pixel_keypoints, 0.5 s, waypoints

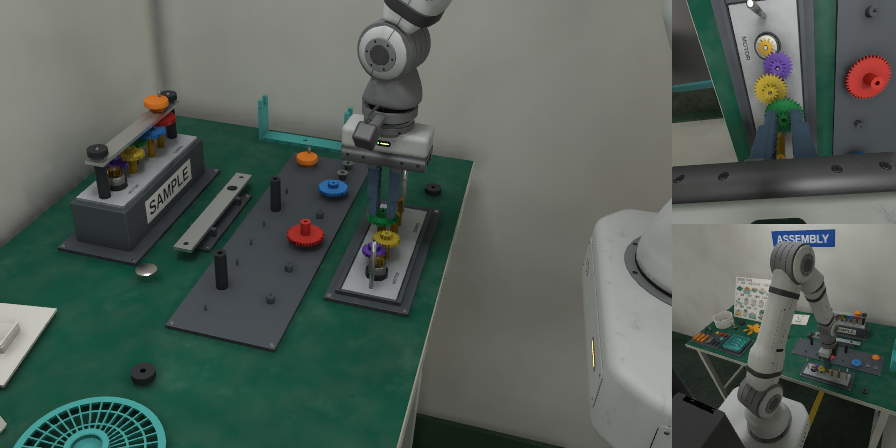R 64 -23 965, -2 84 54, -95 -18 24, 13. Base. Camera 568, 3 -84 -54

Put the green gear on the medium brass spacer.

R551360504553481505538477502 B500500500
